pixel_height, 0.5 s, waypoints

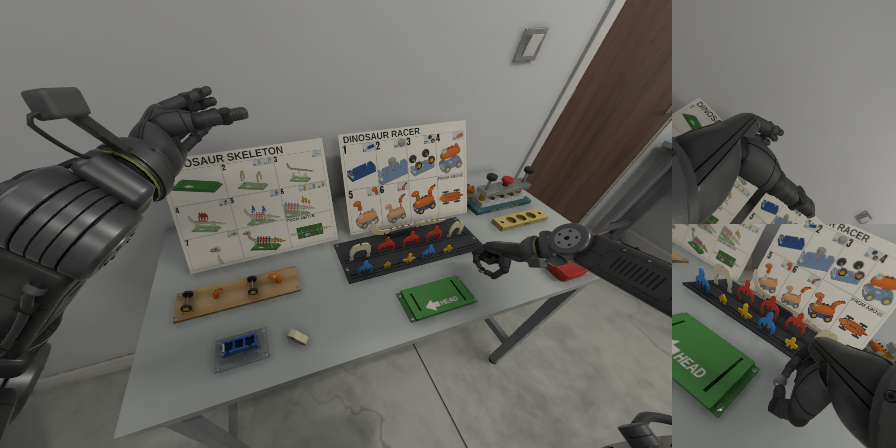R 371 535 404, -28 95 -13, -41 0 91, 5, tips 15 26 90, 15 49 91, 6 37 54, -8 34 49, -18 34 45. L -143 108 337, 74 -11 67, 67 -2 -74, 81, tips 13 10 103, 18 -89 104, 3 -89 105, -11 -90 102, -24 -88 86. Base. Camera 576, 0 68 74, 100 0 0

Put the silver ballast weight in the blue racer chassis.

R434264072500510501495t500507497i501493497m500501498r499502498l500501499 L220103468 B500500500
